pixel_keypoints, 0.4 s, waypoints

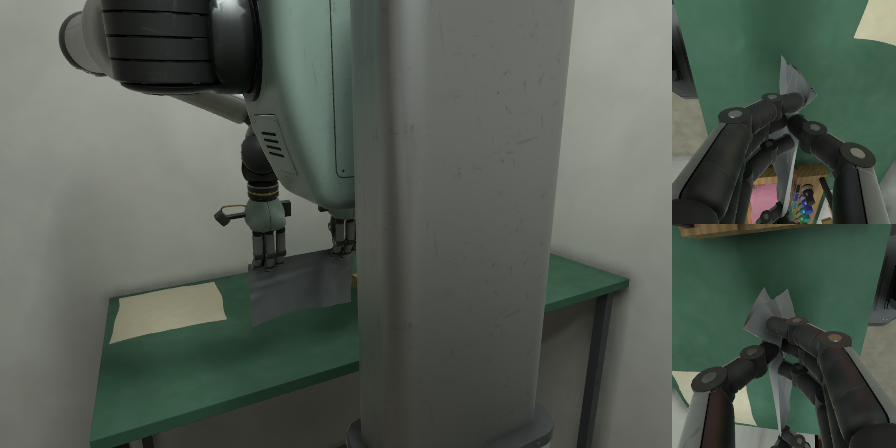R 14 57 947, -3 92 39, 42 37 -83, 0, tips 0 -13 143, 23 -6 143, 0 4 147, -23 -5 144. L -144 81 880, -3 92 40, -41 -37 83, 0, tips 0 12 143, 23 7 143, 0 -4 148, -23 5 144. Base. Camera 490, -3 -96 -26

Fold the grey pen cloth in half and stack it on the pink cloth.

R508461501504534501508540501t500510496i500500500m500489495r500498499 L429477501429553504432561498t500491497i500499500m500510495r500502499 B501385499
